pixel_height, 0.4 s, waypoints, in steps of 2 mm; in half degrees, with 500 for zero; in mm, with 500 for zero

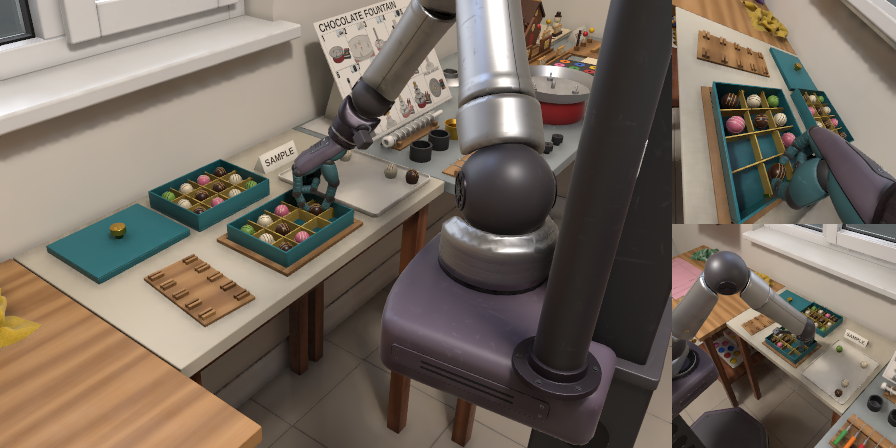R -28 638 1111, 5 100 0, -100 5 -6, 10, tips 15 30 124, 16 65 125, 6 43 73, -10 40 64, -21 39 58. Camera 1430, 1 52 85, 100 -2 0

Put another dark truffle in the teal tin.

R315201399500500500490t501504499i500496499m500500495r500500497l500501497
